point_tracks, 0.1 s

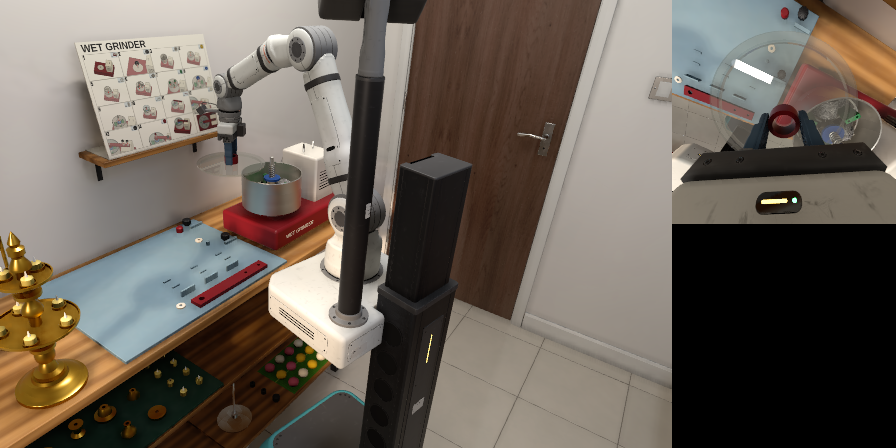R -326 -204 1510, -6 89 46, 8 -45 89, 41. Base. Camera 1611, 6 -89 -46
0: (228.8, 119.6, 1.455)
1: (227.6, 160.8, 1.483)
2: (232.9, 154.3, 1.537)
base: (0.000, 0.000, 0.000)

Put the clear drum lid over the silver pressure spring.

0: (245.1, 112.7, 1.485)
1: (245.2, 151.2, 1.531)
2: (246.9, 149.0, 1.550)
